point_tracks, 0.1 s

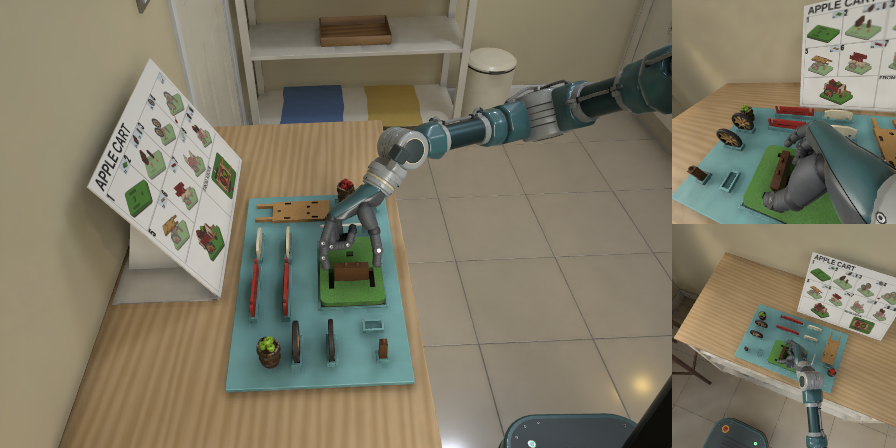R 26 65 954, 6 100 -4, -100 6 0, 50, tips 15 2 125, 15 91 125, 6 44 74, -10 40 66, -21 40 59. Base. Camera 750, -2 -74 -67
0: (345.6, 191.7, 0.958)
1: (369.8, 259.1, 0.954)
2: (329.9, 261.5, 0.954)
3: (0.015, 0.002, 0.125)
4: (0.015, 0.091, 0.125)
5: (0.006, 0.044, 0.074)
6: (-0.010, 0.040, 0.066)
7: (-0.021, 0.040, 0.059)
base: (0.000, 0.000, 0.000)

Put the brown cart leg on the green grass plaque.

0: (349.2, 193.2, 0.938)
1: (370.3, 262.3, 0.934)
2: (336.8, 264.4, 0.934)
3: (0.015, 0.013, 0.125)
4: (0.015, 0.079, 0.125)
7: (-0.021, 0.039, 0.060)
